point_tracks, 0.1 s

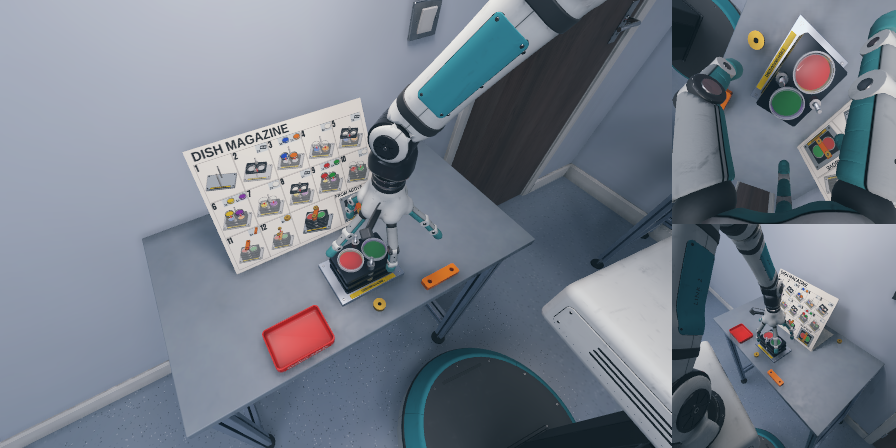R 92 20 689, 0 62 78, -19 -77 61, 146, tips 0 -81 147, 112 -36 130, 48 66 147, -48 66 147, -113 -37 129. Base. Camera 687, 0 -62 -78
0: (385.0, 193.2, 0.595)
1: (390.0, 265.7, 0.638)
2: (368.2, 203.8, 0.740)
3: (0.000, -0.081, 0.147)
4: (0.112, -0.036, 0.130)
5: (0.048, 0.066, 0.147)
6: (-0.048, 0.066, 0.147)
7: (-0.113, -0.037, 0.129)
base: (0.000, 0.000, 0.000)

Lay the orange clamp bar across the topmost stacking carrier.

0: (391.6, 195.5, 0.597)
1: (395.9, 263.9, 0.646)
2: (373.8, 208.5, 0.736)
3: (0.000, -0.073, 0.146)
4: (0.113, -0.037, 0.129)
5: (0.042, 0.058, 0.146)
6: (-0.042, 0.058, 0.146)
7: (-0.112, -0.037, 0.130)
